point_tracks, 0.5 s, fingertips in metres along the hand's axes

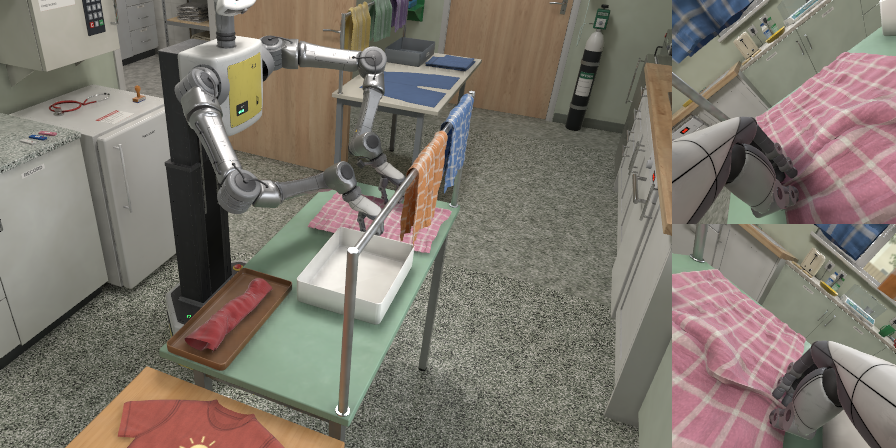R 114 36 1916, -2 86 51, 93 20 -31, 10, tips 16 33 135, 25 60 135, 6 57 135, -12 56 132. L 204 -81 2119, -2 86 50, -93 -20 31, 11, tips 15 -31 134, 25 -55 136, 6 -61 135, -12 -52 131. Base. Camera 1847, 4 -86 -51
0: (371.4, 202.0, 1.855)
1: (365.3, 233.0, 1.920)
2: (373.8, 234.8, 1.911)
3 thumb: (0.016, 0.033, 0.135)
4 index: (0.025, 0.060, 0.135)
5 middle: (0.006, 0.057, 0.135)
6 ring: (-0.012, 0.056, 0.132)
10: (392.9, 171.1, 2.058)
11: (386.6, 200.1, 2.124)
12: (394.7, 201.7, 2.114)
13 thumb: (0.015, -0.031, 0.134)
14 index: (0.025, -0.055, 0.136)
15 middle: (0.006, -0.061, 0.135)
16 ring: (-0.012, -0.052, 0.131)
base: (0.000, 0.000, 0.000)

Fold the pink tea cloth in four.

0: (371.2, 203.2, 1.857)
1: (366.6, 234.5, 1.921)
2: (372.4, 235.7, 1.915)
3 thumb: (0.017, 0.045, 0.133)
4 index: (0.024, 0.052, 0.135)
5 middle: (0.006, 0.051, 0.136)
6 ring: (-0.012, 0.051, 0.132)
10: (392.8, 172.0, 2.061)
11: (388.1, 201.3, 2.124)
12: (393.3, 202.3, 2.118)
13 thumb: (0.017, -0.043, 0.135)
14 index: (0.025, -0.051, 0.135)
15 middle: (0.006, -0.053, 0.135)
